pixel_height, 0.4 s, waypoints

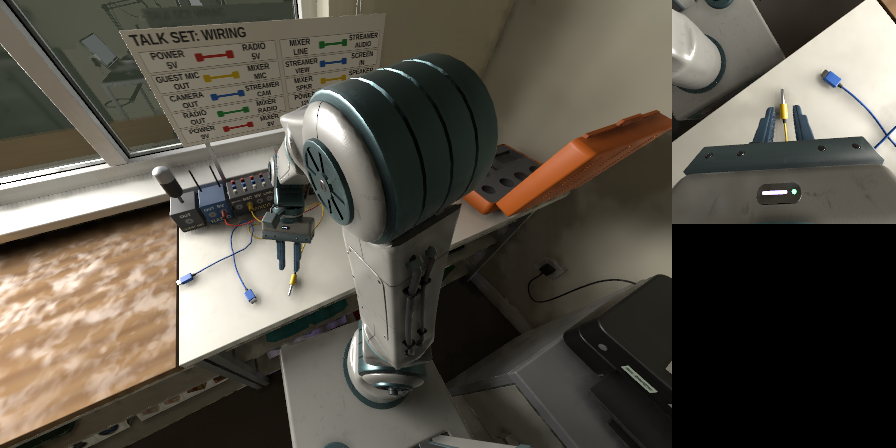R -114 478 284, -6 87 -48, -99 0 12, 25. Base. Camera 547, 0 75 66, 100 0 0

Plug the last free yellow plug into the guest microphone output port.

R292275017498503500497 B500500500
